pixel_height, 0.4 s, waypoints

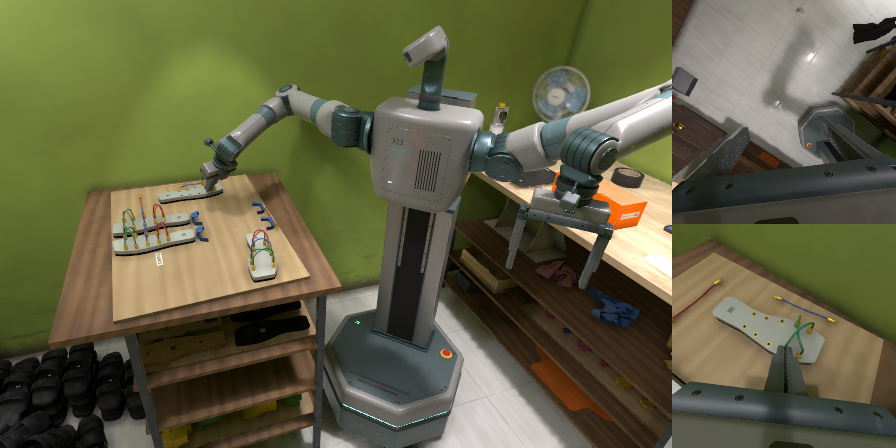R -469 771 1565, -46 80 40, 66 0 75, 2. L 452 515 720, 0 100 0, -91 0 42, 128. Base. Camera 833, 2 51 86, 100 -4 0

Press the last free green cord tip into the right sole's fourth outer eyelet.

R208187057500500499516 L545270318 B500500500
